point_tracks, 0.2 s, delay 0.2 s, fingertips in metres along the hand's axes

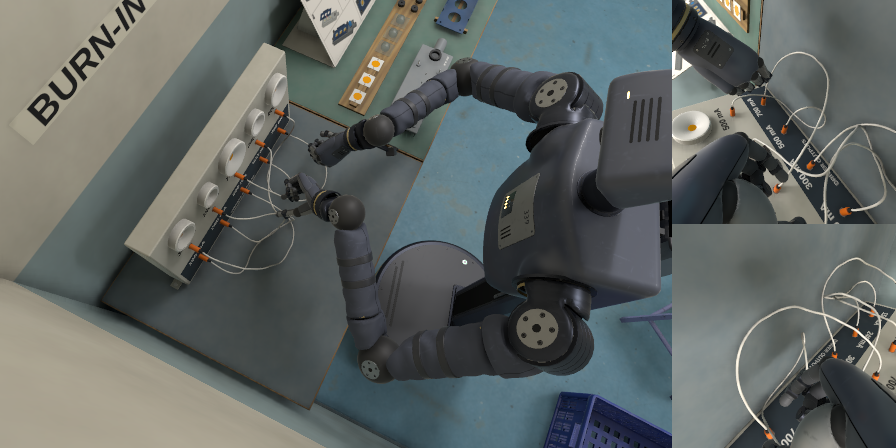R -48 -221 1147, -53 -47 71, -54 83 16, 23, tips 15 20 124, 15 74 125, 7 43 75, -10 40 66, -21 39 59. L -124 -47 996, -85 24 46, -12 77 -62, 24, tips 15 -19 125, 15 -74 125, 7 -44 74, -10 -41 66, -22 -39 59. Base. Camera 1105, 6 -33 -94
0: (340.9, 158.5, 1.062)
1: (321.6, 135.7, 1.143)
2: (313.2, 149.3, 1.150)
3 thumb: (0.015, 0.020, 0.124)
4 index: (0.015, 0.074, 0.125)
5 middle: (0.007, 0.043, 0.075)
6 ring: (-0.010, 0.040, 0.066)
7 little: (-0.021, 0.039, 0.059)
10: (325.3, 189.4, 0.941)
11: (281.0, 210.4, 0.982)
12: (284.6, 196.6, 1.010)
13 thumb: (0.015, -0.019, 0.125)
14 index: (0.015, -0.074, 0.125)
15 middle: (0.007, -0.044, 0.074)
16 ring: (-0.010, -0.041, 0.066)
17 little: (-0.022, -0.039, 0.059)
base: (0.000, 0.000, 0.000)

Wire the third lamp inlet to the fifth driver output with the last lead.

0: (359.9, 169.7, 1.020)
1: (343.0, 145.2, 1.107)
2: (332.4, 157.9, 1.112)
5 middle: (0.006, 0.043, 0.075)
10: (332.9, 218.8, 0.937)
11: (291.8, 245.7, 0.978)
12: (291.4, 229.7, 1.002)
17 little: (-0.021, -0.039, 0.059)
